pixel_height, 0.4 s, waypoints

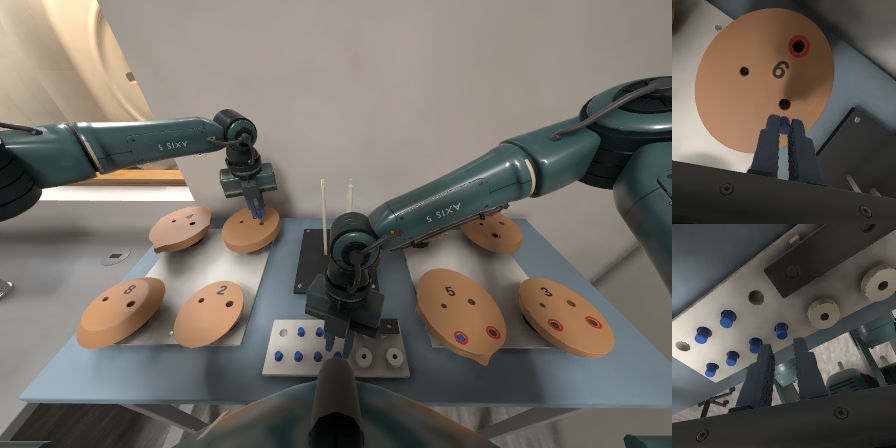R 5 407 160, -9 97 -25, 94 0 -35, 20. L -198 343 459, -5 99 13, 94 0 34, 10. Base. Head 0 40. Camera 458, 0 64 76, 100 0 0

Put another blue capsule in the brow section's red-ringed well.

R338344050500500500500 L256197109501500500490 B500500500
